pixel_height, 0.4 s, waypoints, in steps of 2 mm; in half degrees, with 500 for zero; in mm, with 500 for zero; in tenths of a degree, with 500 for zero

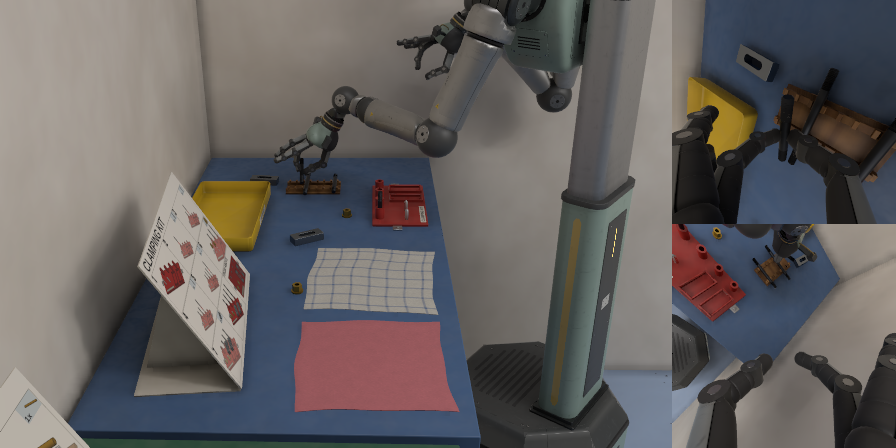R 244 542 2138, -59 80 7, -62 -51 60, 24, tips 0 -22 145, 23 103 129, 0 20 147, -23 100 131. L -107 788 2010, -53 85 2, 83 51 21, 5, tips 0 12 144, 23 -78 145, 0 -10 146, -23 -88 141. Base. Camera 1699, -1 43 90, 100 2 0

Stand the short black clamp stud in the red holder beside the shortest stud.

R424068579500500500501t500500500i500500500m500500500r500503497 L325167463544485529495t500480490i500500500m500530483r500498499 B500500500
